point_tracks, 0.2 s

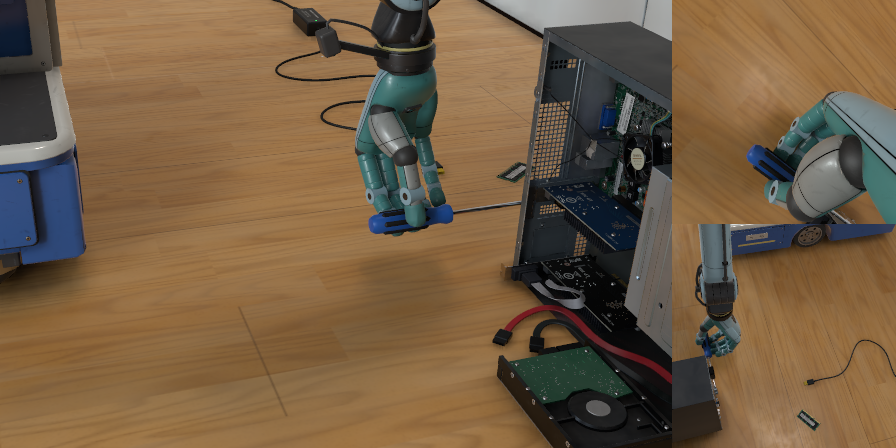R 79 -9 1035, 28 95 -14, -31 22 92, 18, tips 18 38 148, 26 74 149, 5 74 149, -15 71 144, -33 73 130. Camera 573, 3 -88 -47
0: (375.9, 112.6, 1.051)
1: (413.3, 210.9, 1.017)
2: (400.1, 218.9, 1.052)
3: (0.018, 0.038, 0.148)
4: (0.026, 0.074, 0.149)
5: (0.005, 0.074, 0.149)
6: (-0.015, 0.071, 0.144)
7: (-0.033, 0.073, 0.130)

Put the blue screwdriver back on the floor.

0: (371.3, 118.1, 1.067)
1: (410.2, 211.0, 1.025)
2: (402.8, 218.6, 1.046)
3: (0.018, 0.062, 0.139)
4: (0.025, 0.060, 0.144)
5: (0.005, 0.068, 0.146)
6: (-0.015, 0.068, 0.143)
